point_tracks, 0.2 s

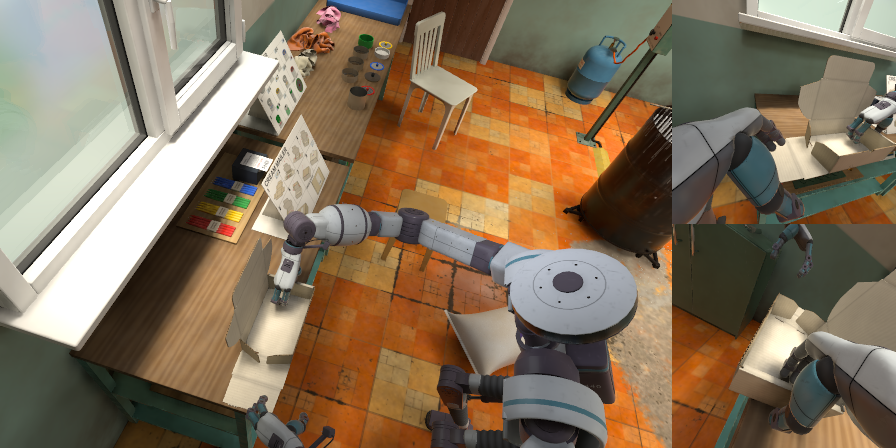R -165 231 1469, -12 59 80, -38 72 -59, 56, tips 21 18 153, 30 94 155, 6 94 155. L -142 495 1143, 4 -1 100, 95 32 -3, 93, tips 21 -1 153, 30 -114 155, 5 -114 154. Base. Camera 1328, 13 -63 -77
0: (287.6, 273.2, 1.373)
1: (291.4, 281.9, 1.491)
2: (281.6, 299.9, 1.447)
3: (0.021, 0.018, 0.153)
4: (0.030, 0.094, 0.155)
5: (0.006, 0.094, 0.155)
10: (273.4, 431.5, 1.023)
11: (301.6, 416.6, 1.141)
12: (261.7, 402.3, 1.145)
13: (0.021, -0.001, 0.153)
14: (0.030, -0.114, 0.155)
15: (0.005, -0.114, 0.154)
base: (0.000, 0.000, 0.000)

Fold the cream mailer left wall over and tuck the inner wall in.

0: (287.6, 274.4, 1.370)
1: (291.3, 282.8, 1.488)
2: (282.0, 300.7, 1.445)
3: (0.021, 0.020, 0.153)
10: (273.4, 431.6, 1.023)
11: (301.6, 416.7, 1.141)
12: (261.6, 402.3, 1.145)
14: (0.030, -0.115, 0.155)
15: (0.006, -0.115, 0.154)
